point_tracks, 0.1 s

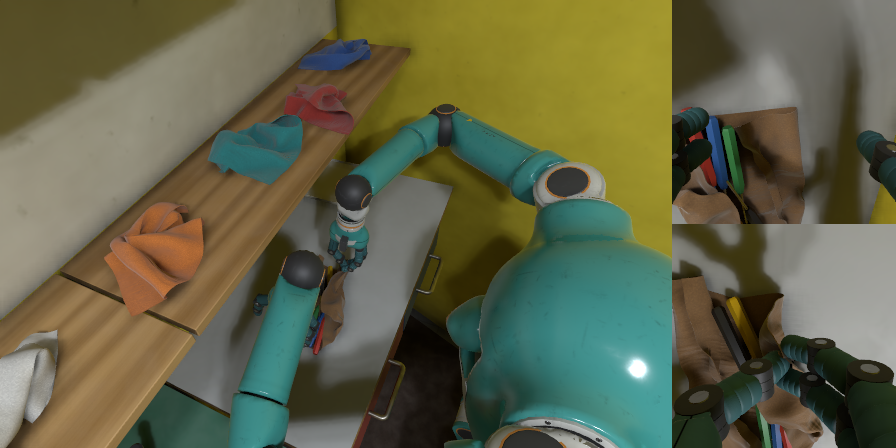R 24 95 965, -4 67 74, 94 28 -20, 0, tips 0 -5 147, 12 6 148, -12 0 147. L -113 211 845, -25 57 79, -88 -48 7, 98, tips 0 58 146, 12 -57 147, -12 -57 147. Base. Camera 1659, -7 -70 -71
0: (348.4, 229.7, 0.876)
1: (341.2, 261.2, 0.967)
2: (349.0, 263.7, 0.963)
3: (0.000, -0.005, 0.147)
4: (0.012, 0.006, 0.148)
5: (-0.012, 0.000, 0.147)
10: (290.6, 299.5, 0.751)
11: (257.1, 309.3, 0.849)
12: (305.8, 337.2, 0.841)
13: (0.000, 0.058, 0.146)
14: (0.012, -0.057, 0.147)
15: (-0.012, -0.057, 0.147)
base: (0.000, 0.000, 0.000)

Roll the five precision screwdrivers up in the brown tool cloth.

0: (357.3, 228.6, 0.885)
1: (352.0, 260.9, 0.975)
2: (359.9, 262.9, 0.970)
3: (0.000, 0.004, 0.142)
4: (0.012, -0.002, 0.144)
5: (-0.012, -0.005, 0.144)
10: (290.8, 299.4, 0.751)
11: (257.1, 309.2, 0.849)
12: (306.0, 337.2, 0.841)
13: (0.000, 0.058, 0.145)
